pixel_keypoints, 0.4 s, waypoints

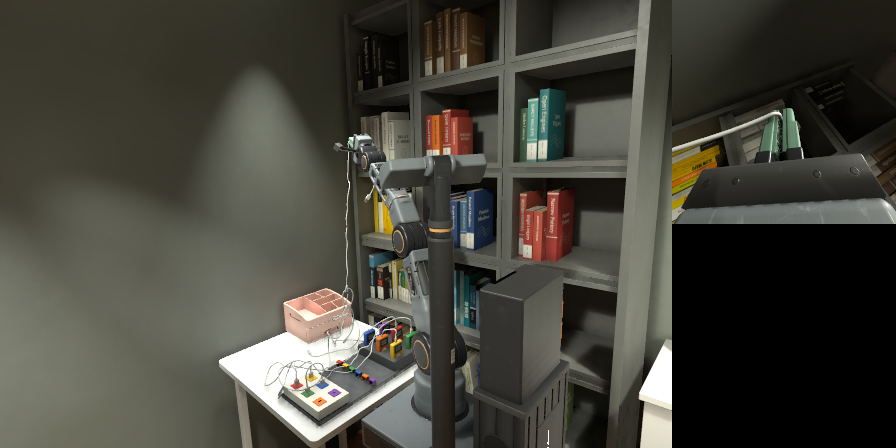R 70 -317 1459, -31 -54 78, 7 -83 -55, 3. Base. Camera 762, -6 -98 -18

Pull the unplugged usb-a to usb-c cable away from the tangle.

R529394500517377498517373502 B500500500
